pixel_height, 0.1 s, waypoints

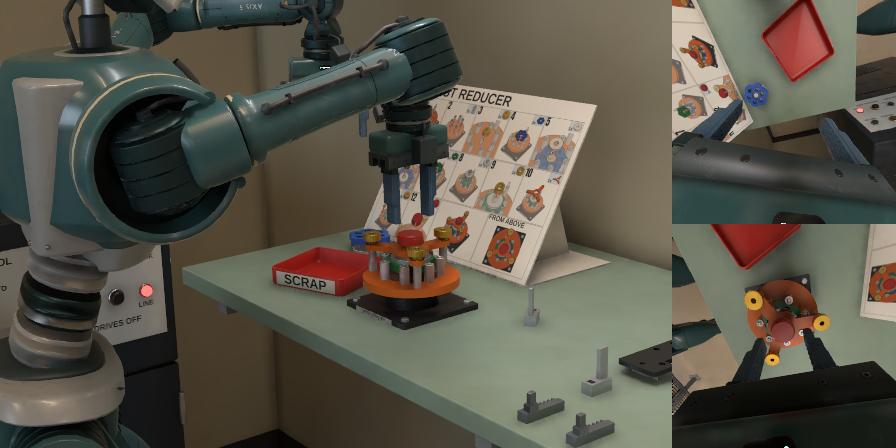R 93 407 1564, 1 100 1, 81 -1 59, 52. L -28 330 1807, 0 100 0, -99 0 -11, 110. Base. Camera 554, -1 26 97, 100 4 0

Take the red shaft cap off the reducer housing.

R410210147500498500500 L325130223499500499500 B500500500
